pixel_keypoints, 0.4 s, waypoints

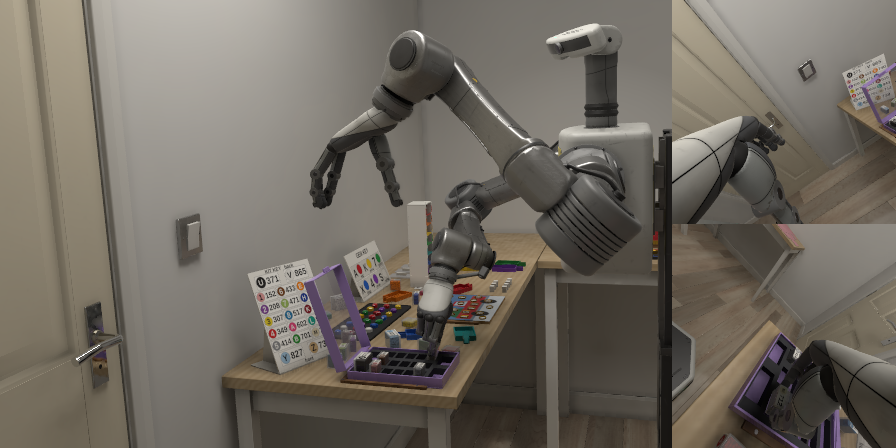R 224 278 1746, -7 94 33, -40 27 -88, 18, tips 15 26 134, 16 72 135, 7 49 68, -11 47 60. L 39 -41 1218, 6 99 16, 93 0 -37, 104, tips 9 10 133, 25 -112 135, 7 -113 135, -11 -113 131. Base. Camera 609, -6 -99 -16

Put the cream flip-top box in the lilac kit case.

R592610517595683502592688509t499514497i502488497m500500500r500499500 L519347500561460500488461500 B500500500
